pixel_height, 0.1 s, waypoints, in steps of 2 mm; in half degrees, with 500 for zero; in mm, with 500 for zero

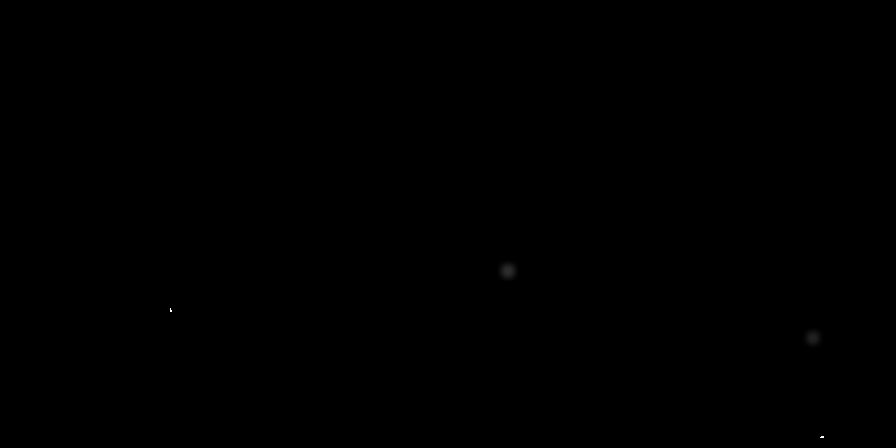R 453 1027 674, 82 57 7, 8 0 -100, 80. Camera 2318, 0 60 80, 100 0 0

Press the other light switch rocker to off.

R508385647500500501530
